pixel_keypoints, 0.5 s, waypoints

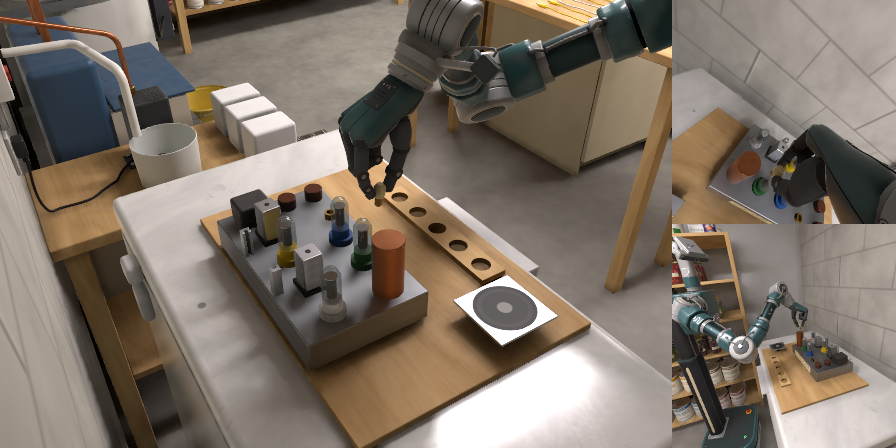R 53 -48 806, 4 81 59, -87 32 -38, 5, tips 15 31 124, 16 57 125, 6 45 63, -10 42 56, -22 42 50. Base. Camera 652, -4 -80 -60

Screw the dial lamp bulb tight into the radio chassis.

R495301635504412622493417625t501509498i502491497m500500500r500499500l501500500 B500500500
